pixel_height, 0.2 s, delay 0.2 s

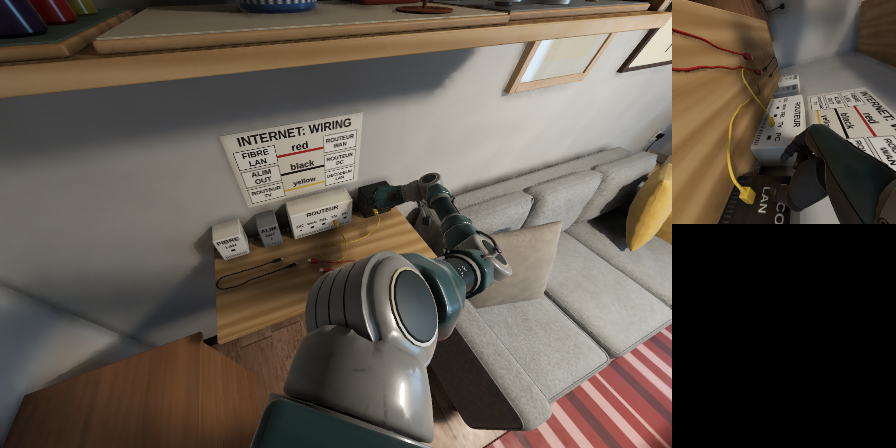R 137 588 616, -35 76 55, -92 -18 -34, 19, tips 13 22 124, 15 69 125, 7 43 71, -10 41 63, -21 40 57. Base. Head -75 48. Camera 689, 0 74 67, 100 0 0

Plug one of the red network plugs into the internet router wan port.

R361214101471543516494t502505500i500498500m499500503r500500502l500500502 B500500500
